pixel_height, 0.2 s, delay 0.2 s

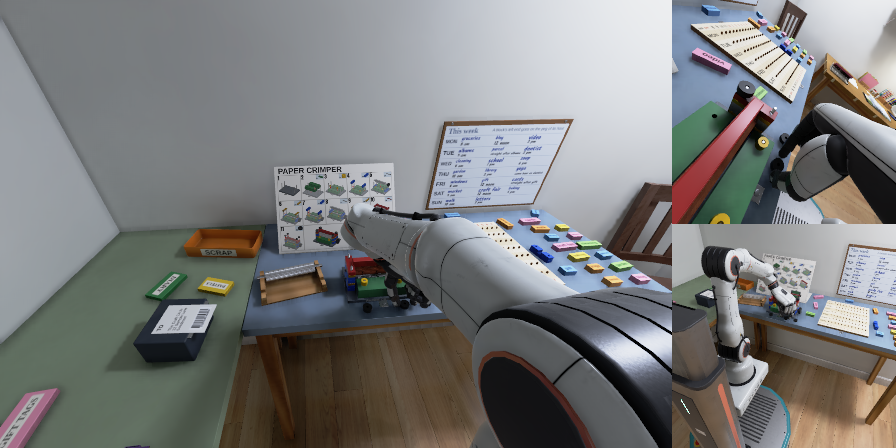R 189 548 472, -1 100 0, 100 1 9, 13, tips 21 42 176, 22 90 179, 9 64 89, -14 61 80, -31 60 72. Base. Camera 577, 0 54 84, 100 0 0

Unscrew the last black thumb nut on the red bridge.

R407289067500504500508t500494500i499507499m499498511r500496511l501497508 B500500500
